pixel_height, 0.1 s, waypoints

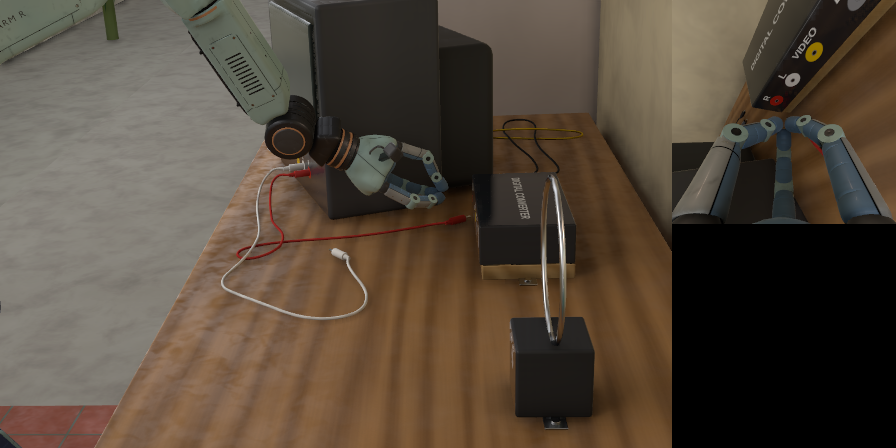R 126 506 1458, 86 49 12, -49 87 -4, 4, tips 0 -10 146, 9 5 147, -9 5 147. Base. Camera 569, -2 35 94, 100 6 0

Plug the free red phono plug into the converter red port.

R433190065501500500513t500491500i507505500m492505500 B500500500
